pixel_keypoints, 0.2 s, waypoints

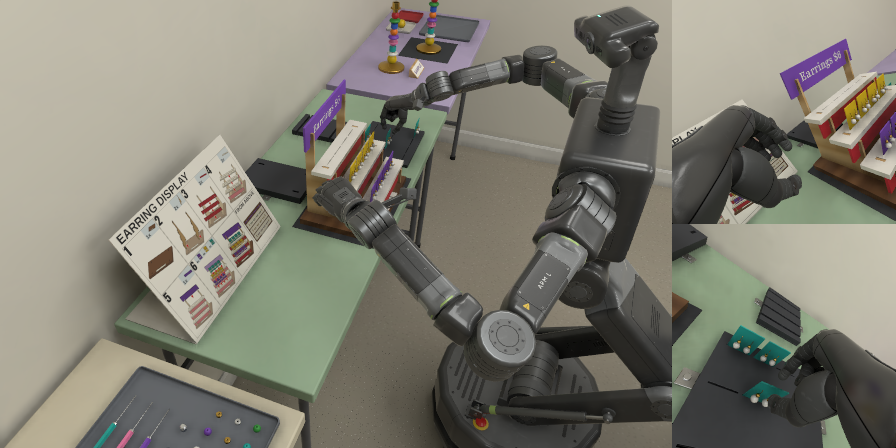R 175 -310 1725, -17 70 70, -85 -46 25, 10, tips 15 30 125, 15 66 126, 7 44 75, -10 40 66, -22 39 59. L 13 -44 1197, -6 25 97, 53 83 -18, 30, tips 15 -25 125, 21 -70 126, 4 -69 125, -13 -70 121, -28 -72 109. Base. Camera 977, 0 -75 -66

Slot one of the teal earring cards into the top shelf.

R561314506558366505547358506t500500500i500500499m500500500r500500499l500500500 L509444500512485499498454500t500500500i500500499m500500500r500500500l500500500 B500500500
